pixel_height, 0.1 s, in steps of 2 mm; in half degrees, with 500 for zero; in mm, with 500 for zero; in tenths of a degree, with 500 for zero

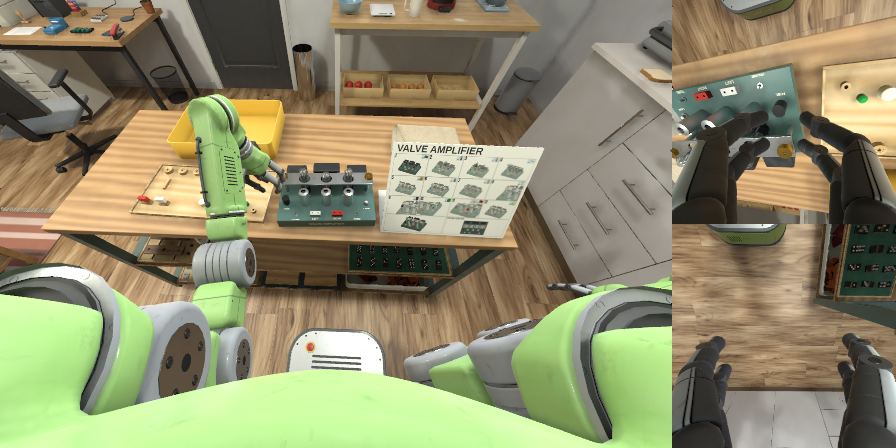R 600 605 92, 0 100 0, 1 0 100, 126, tips 18 -74 147, 18 74 147, -18 74 147, -18 -74 147. L -201 531 461, 21 97 12, -95 18 24, 34, tips 18 25 147, 18 -25 146, -18 -25 147, -18 24 146. Base. Camera 1473, 0 86 52, 100 0 0

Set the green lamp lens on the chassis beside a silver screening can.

R573315434i500500500m500500500r500500500 L267183471496482498500i500500500m500500500r500500500 B500500500
